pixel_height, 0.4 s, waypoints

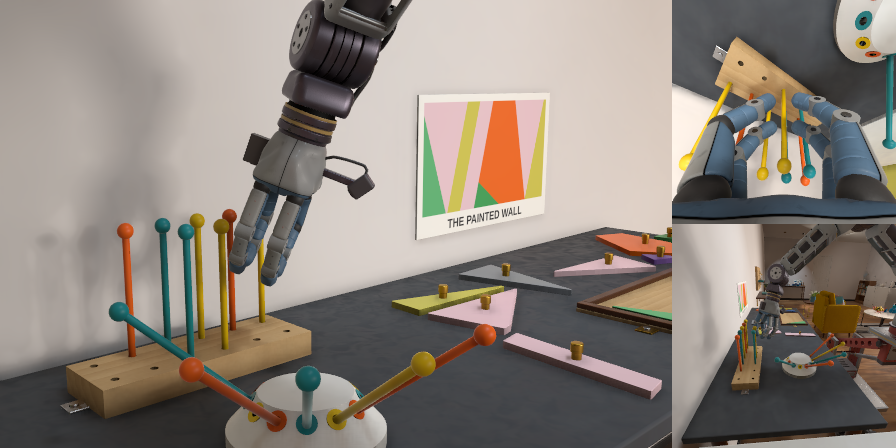R -87 194 812, -34 94 4, -13 0 -99, 17, tips 18 -16 147, 18 17 147, -18 17 147, -18 -17 147. Base. Camera 326, 0 18 98, 100 0 0

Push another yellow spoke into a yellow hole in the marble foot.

R238281110500500500499t500500500i500500500m500499500r500501500
